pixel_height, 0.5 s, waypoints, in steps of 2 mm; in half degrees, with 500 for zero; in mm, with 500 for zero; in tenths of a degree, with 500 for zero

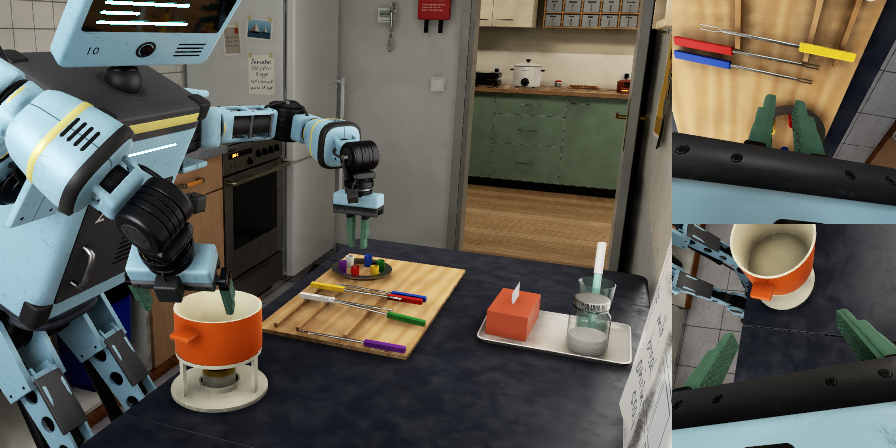R -204 384 941, 4 79 61, 100 0 -7, 110. L 62 489 1596, 1 100 0, -91 1 42, 20. Base. Camera 1369, 1 27 96, 100 -2 0

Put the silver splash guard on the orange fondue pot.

R187302492 L385238430500492501500 B500500500
